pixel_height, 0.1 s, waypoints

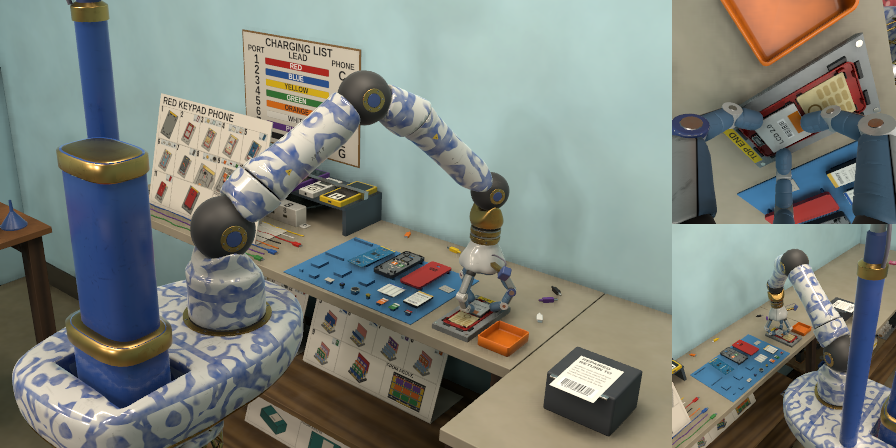R 289 822 1484, -4 100 -5, -98 -3 21, 43, tips 0 -32 134, 24 13 132, -26 15 133. Base. Camera 838, 0 39 92, 100 0 0

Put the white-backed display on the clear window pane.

R476305020500500500507t500498502i505503502m497503502 B501500500
